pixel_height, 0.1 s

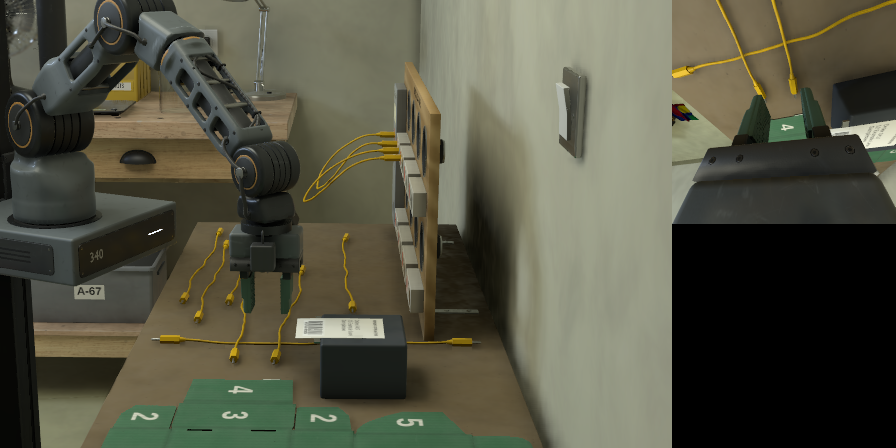R -91 488 1482, 1 100 0, 100 -1 -8, 40. Base. Camera 568, 0 25 97, 100 -1 0

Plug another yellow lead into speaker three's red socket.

R267305074500501500500 B500500500
